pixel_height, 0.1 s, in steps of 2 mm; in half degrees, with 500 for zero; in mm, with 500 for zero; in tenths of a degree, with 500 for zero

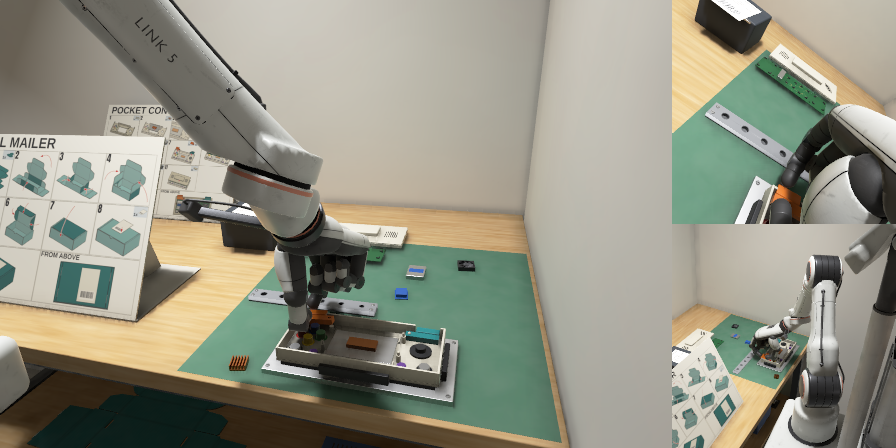R -49 372 586, -1 100 3, 31 -2 95, 6, tips 24 47 155, 25 85 157, 9 63 89, -14 60 80, -31 59 72. Base. Camera 1199, -1 36 93, 100 4 0

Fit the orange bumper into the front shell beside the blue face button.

R311317412500500500494t501507497i501493497m500500501r500500500l501500500 B500500500
